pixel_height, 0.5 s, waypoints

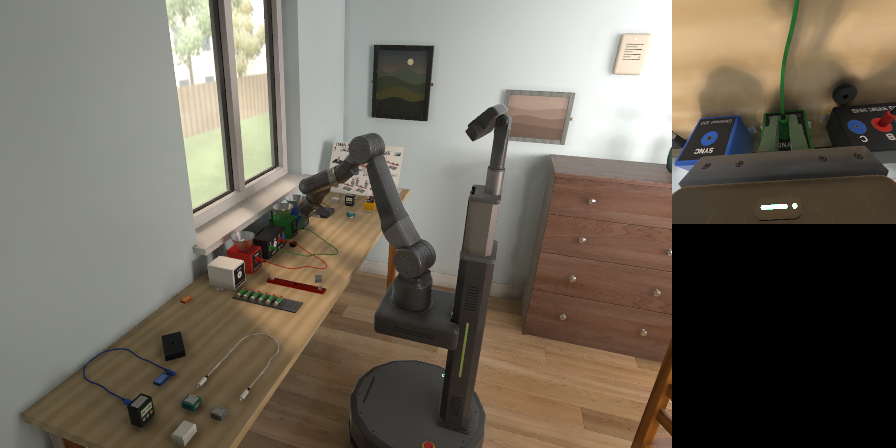R -154 814 1852, -40 91 15, -35 -1 -94, 14. Base. Camera 870, 0 40 92, 100 -1 0

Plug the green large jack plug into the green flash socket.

R297225055501500501486 B500500500
